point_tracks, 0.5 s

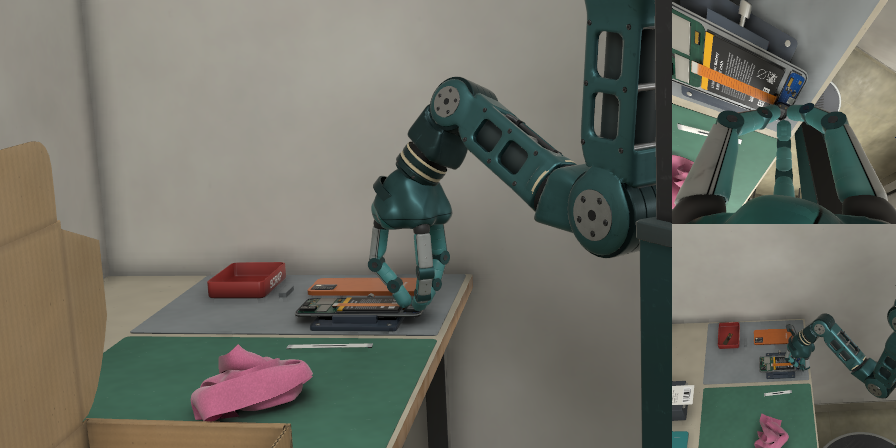R 100 90 1396, 6 98 19, 95 0 -31, 10, tips 0 -14 152, 11 7 152, -11 7 152. Base. Camera 395, -6 -98 -19
0: (410.2, 200.4, 1.373)
1: (403.3, 294.8, 1.401)
2: (427.0, 295.3, 1.391)
3: (0.000, -0.014, 0.152)
4: (0.011, 0.007, 0.152)
5: (-0.011, 0.007, 0.152)
base: (0.000, 0.000, 0.000)

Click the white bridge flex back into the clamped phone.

0: (403.2, 191.9, 1.357)
1: (390.5, 287.0, 1.385)
2: (416.2, 288.5, 1.377)
3: (0.000, -0.015, 0.152)
4: (0.012, 0.008, 0.153)
5: (-0.012, 0.008, 0.153)
